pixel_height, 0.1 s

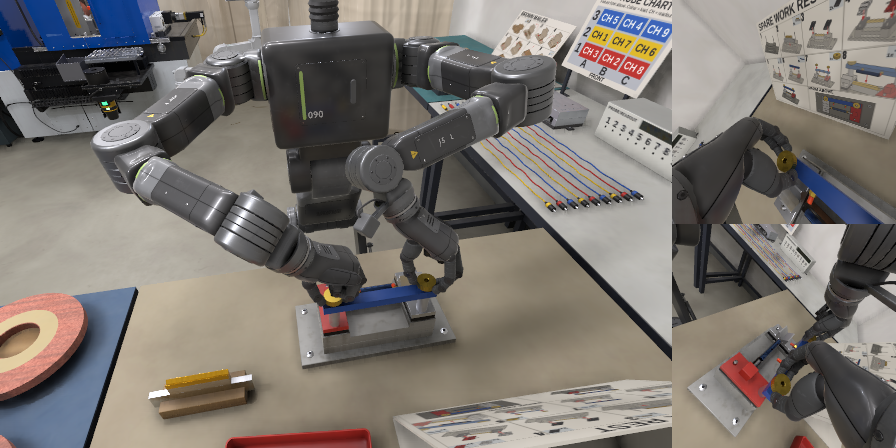R -20 477 398, 0 100 0, 91 -1 41, 24, tips 16 28 124, 23 67 125, 5 66 125, -10 42 56, -22 42 51. L 140 477 426, 0 100 0, -94 0 34, 25, tips 16 -26 124, 24 -66 125, 6 -67 125, -10 -43 56, -22 -42 51. Base. Camera 638, -2 63 78, 100 3 0

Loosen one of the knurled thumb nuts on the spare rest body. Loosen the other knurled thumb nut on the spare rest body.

R332294162500474501486t499506499i500497500m500497499r500500500l500500500 L426280161500475500486t500495499i499501500m500502499r500500500l500500500 B500500500
